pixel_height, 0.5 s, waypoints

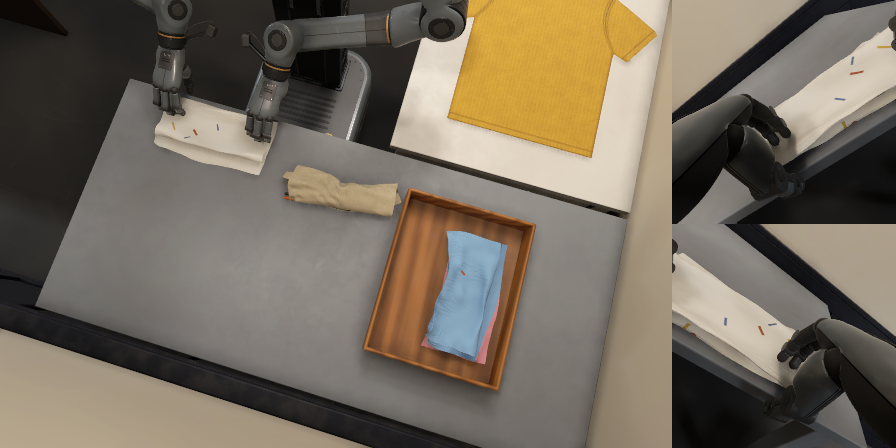R -382 1153 556, 0 98 -21, -31 -20 -93, 51, tips 17 14 124, 27 80 125, 6 82 124, -16 80 121. L -187 1153 494, -12 98 -17, 30 20 93, 50, tips 17 -13 124, 27 -80 125, 6 -81 125, -16 -80 121. Base. Camera 1165, 0 98 20, 100 0 0

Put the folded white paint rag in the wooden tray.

R184099005486500504499t500499500i500500500m500496501r500500500 L260123006486500505499t500500500m500501500r500500500 B500500500
